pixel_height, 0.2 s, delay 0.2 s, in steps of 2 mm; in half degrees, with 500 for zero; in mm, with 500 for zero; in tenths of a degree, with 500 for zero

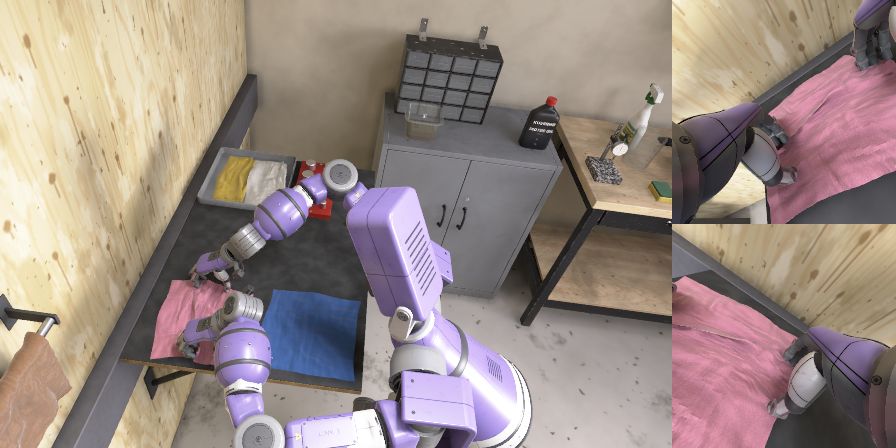R -252 1065 835, -1 100 0, -99 -1 14, 63, tips 14 7 124, 21 84 126, 4 85 125, -12 80 122. L -236 1065 646, -2 100 0, 100 2 -3, 43, tips 15 -19 124, 21 -75 125, 4 -79 125, -12 -69 122. Base. Camera 1980, 6 69 72, 100 -9 0

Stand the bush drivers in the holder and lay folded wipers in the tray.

R211287455500500500497t501502500i500500500m500498500r500501500 L204345458500500499493t500496500i500504499m501506499r500500500 B500500500
